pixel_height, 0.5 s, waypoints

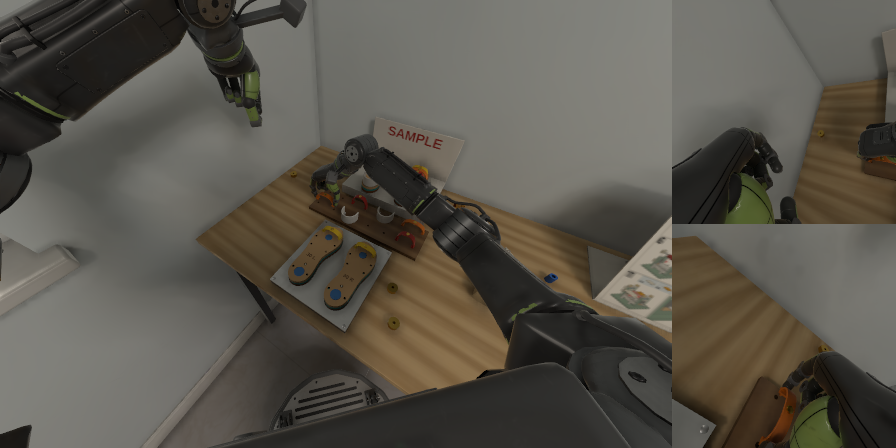R -34 485 532, 0 100 0, -84 0 55, 39, tips 15 10 124, 15 84 126, 6 44 66, -10 40 58, -21 40 53. L -154 202 449, 0 100 0, 19 0 -98, 16, tips 17 -25 106, 17 -69 107, 6 -44 74, -10 -40 66, -21 -39 59. Base. Head -11 49. Camera 533, 0 75 66, 100 0 0

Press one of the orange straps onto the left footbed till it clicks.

R323203102500500500486t501523497i502477497m500501497r499502498l500501499 L258120332500500500501t499500500i500500500m500500500r500500500l500500500 B500500500
